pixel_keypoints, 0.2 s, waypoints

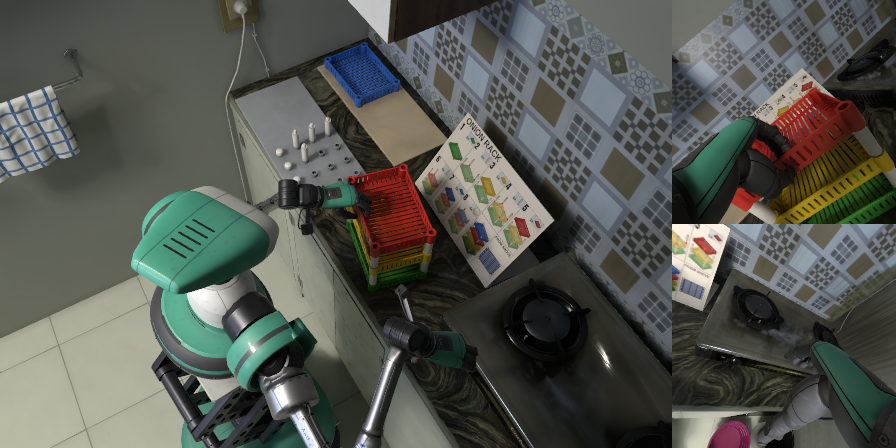R 235 294 1349, 1 54 84, 99 -10 5, 96, tips 15 -12 123, 21 106 124, 4 106 125, -13 107 122, -28 104 102. L 61 -27 1634, 44 38 81, -87 40 29, 17, tips 16 -34 122, 23 -67 125, 7 -65 125, -10 -42 58, -22 -41 52. Base. Camera 2438, -1 -54 -84

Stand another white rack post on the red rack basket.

R612665500 L500438486512473488528462486t500510502i500497501m500496501r500501506l500501504 B500500500
